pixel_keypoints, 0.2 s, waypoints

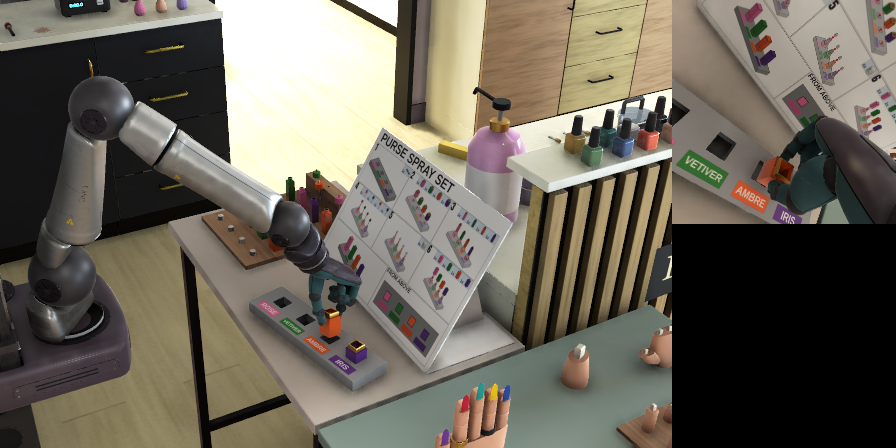R -10 168 1587, -2 94 33, 76 -20 61, 12, tips 15 27 124, 15 64 125, 7 45 63, -10 43 56, -22 41 51. Base. Camera 1033, 1 -86 -51

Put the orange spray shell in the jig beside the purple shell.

R495545502490638504498633499t502521493i503479492m500500500r500500500l501499500 B500500500
